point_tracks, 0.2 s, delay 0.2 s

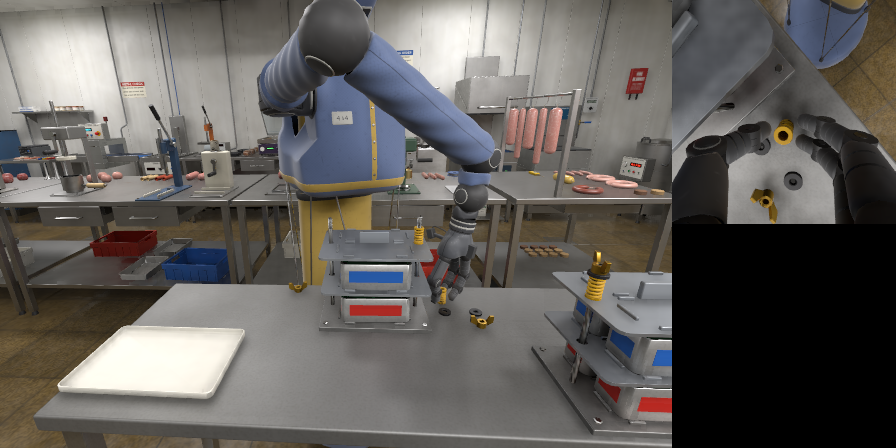R 279 180 884, -15 93 32, 75 -10 65, 33, tips 0 -28 177, 15 27 178, -15 27 178. Base. Camera 485, -2 -95 -31
0: (453.6, 250.1, 0.846)
1: (435.8, 294.0, 0.867)
2: (446.8, 289.3, 0.901)
3: (0.000, -0.028, 0.177)
4: (0.015, 0.027, 0.178)
5: (-0.015, 0.027, 0.178)
base: (0.000, 0.000, 0.000)

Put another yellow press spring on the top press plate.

0: (453.6, 250.1, 0.845)
1: (437.3, 293.4, 0.871)
2: (445.5, 289.9, 0.897)
3: (0.000, -0.020, 0.177)
4: (0.015, 0.019, 0.178)
5: (-0.015, 0.020, 0.178)
